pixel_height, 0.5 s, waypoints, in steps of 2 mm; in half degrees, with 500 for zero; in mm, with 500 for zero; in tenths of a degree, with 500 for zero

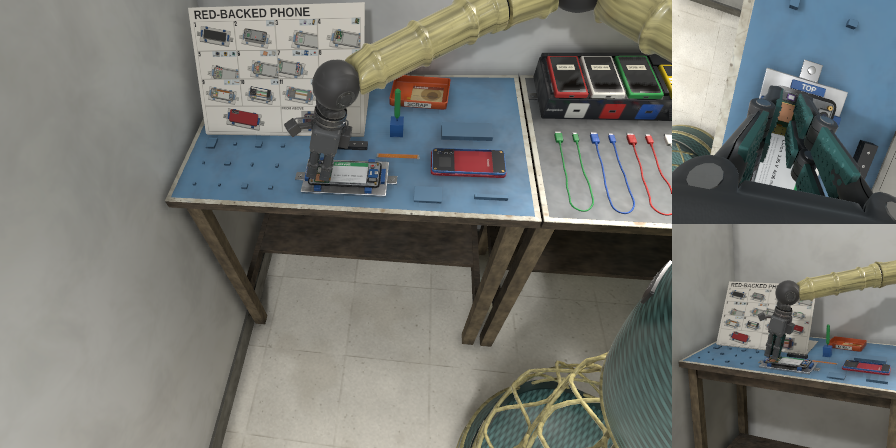R -104 710 675, -25 97 4, 14 0 99, 15. Base. Camera 1585, -8 81 59, 100 9 0

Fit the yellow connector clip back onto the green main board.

R319170433500500500497 B500500500
